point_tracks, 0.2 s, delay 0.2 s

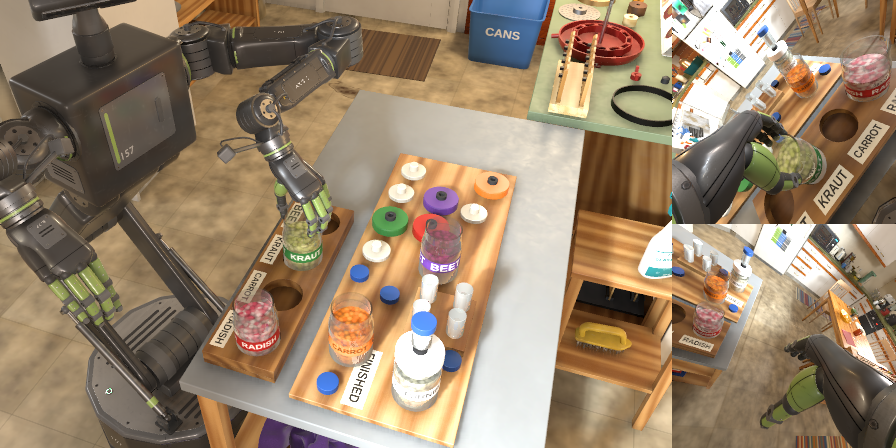R -364 96 946, 0 73 68, 83 38 -41, 96, tips 15 -12 123, 21 106 124, 4 106 125, -13 107 122, -28 104 102. L -73 -5 1270, 0 74 67, -75 -44 49, 62, tips 15 -9 125, 21 -85 125, 3 -87 125, -13 -83 122, -28 -82 110. Base. Camera 991, 0 -74 -68
0: (60.4, 228.9, 0.865)
1: (58.3, 272.5, 0.970)
2: (111.6, 306.2, 0.922)
3: (0.015, -0.012, 0.123)
4: (0.021, 0.106, 0.124)
5: (0.004, 0.106, 0.125)
6: (-0.013, 0.107, 0.122)
7: (-0.028, 0.104, 0.102)
10: (294.6, 171.7, 1.189)
11: (282.5, 211.3, 1.290)
12: (313.0, 229.8, 1.250)
13: (0.015, -0.009, 0.125)
14: (0.021, -0.085, 0.125)
15: (0.003, -0.087, 0.125)
16: (-0.013, -0.083, 0.122)
17: (-0.028, -0.082, 0.110)
base: (0.000, 0.000, 0.000)

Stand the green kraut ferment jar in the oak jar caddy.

0: (60.2, 228.6, 0.865)
1: (58.2, 272.4, 0.970)
2: (111.5, 306.0, 0.922)
10: (294.4, 174.6, 1.194)
11: (285.2, 215.4, 1.291)
12: (310.1, 230.6, 1.258)
13: (0.016, -0.052, 0.114)
14: (0.020, -0.062, 0.122)
15: (0.004, -0.072, 0.122)
16: (-0.012, -0.076, 0.121)
